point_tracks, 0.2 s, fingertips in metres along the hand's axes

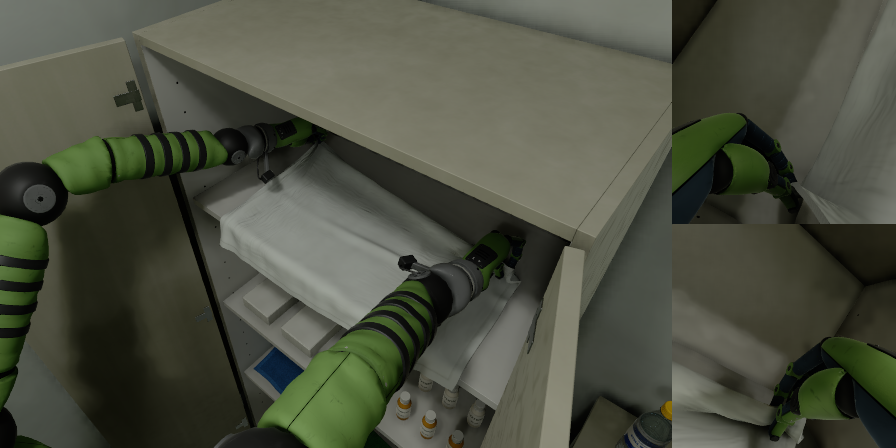R 294 80 870, 51 30 81, 59 -80 -8, 5, tips 13 33 146, 24 52 144, 6 55 144. L -55 -206 1192, 32 -2 95, -81 50 29, 0, tips 14 -36 146, 23 -50 144, 6 -51 144. Camera 1924, -3 -73 -68
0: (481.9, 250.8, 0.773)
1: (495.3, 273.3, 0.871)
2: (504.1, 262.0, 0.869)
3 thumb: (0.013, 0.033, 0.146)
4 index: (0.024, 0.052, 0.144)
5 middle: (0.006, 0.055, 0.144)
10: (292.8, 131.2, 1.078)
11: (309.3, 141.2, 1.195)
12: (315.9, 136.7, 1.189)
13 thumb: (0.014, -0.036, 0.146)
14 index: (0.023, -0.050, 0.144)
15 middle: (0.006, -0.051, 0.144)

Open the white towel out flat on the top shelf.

0: (488.3, 245.2, 0.792)
1: (502.4, 265.4, 0.890)
2: (509.2, 256.7, 0.888)
3 thumb: (0.016, 0.047, 0.145)
4 index: (0.022, 0.043, 0.140)
5 middle: (0.006, 0.049, 0.141)
10: (301.4, 129.7, 1.099)
11: (317.2, 138.7, 1.215)
12: (323.6, 134.2, 1.209)
13 thumb: (0.016, -0.051, 0.144)
14 index: (0.021, -0.042, 0.140)
15 middle: (0.006, -0.047, 0.142)
